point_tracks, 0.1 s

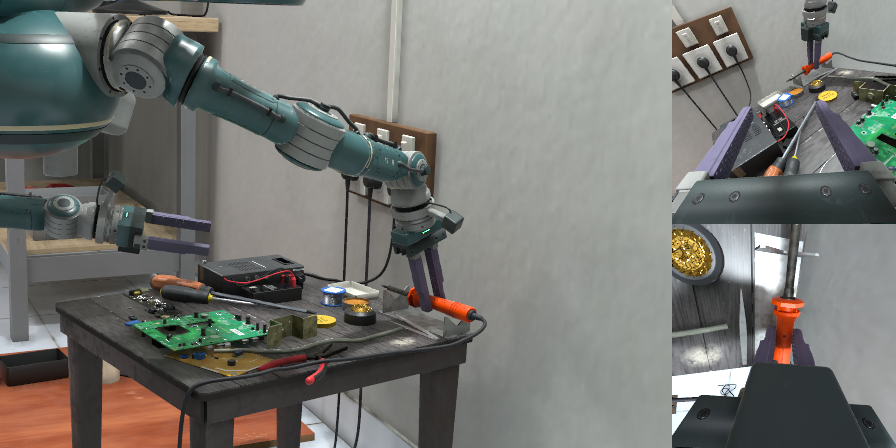R 157 123 1712, 22 90 36, 77 -39 51, 19. L -222 22 1754, 98 15 16, 8 42 -90, 80. Camera 504, 3 -98 -20
0: (417.4, 232.3, 1.668)
1: (422.8, 304.2, 1.702)
2: (440.3, 293.8, 1.722)
10: (128.9, 225.7, 1.735)
11: (200.6, 249.8, 1.708)
12: (202.6, 223.8, 1.799)

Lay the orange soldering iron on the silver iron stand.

0: (416.8, 237.5, 1.670)
1: (426.7, 306.7, 1.708)
2: (435.7, 301.2, 1.719)
10: (129.2, 225.6, 1.735)
11: (201.0, 249.7, 1.708)
12: (202.9, 223.7, 1.799)
